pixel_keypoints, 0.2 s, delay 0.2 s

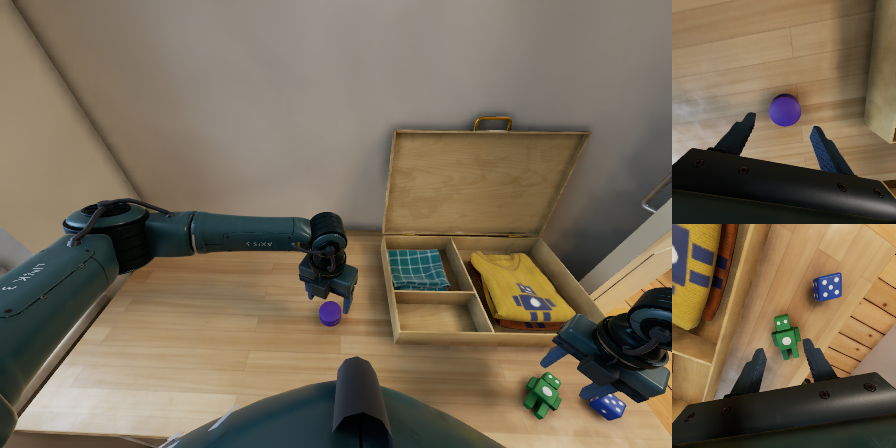R 415 273 449, 0 75 67, 61 53 -59, 52. L -16 173 567, 0 74 67, 91 28 -30, 76. Base. Head 4 42. Camera 1323, 0 -74 -67

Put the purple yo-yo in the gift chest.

R771682561706700545745745557 L492567527512623534474609513 B500500500 E500500
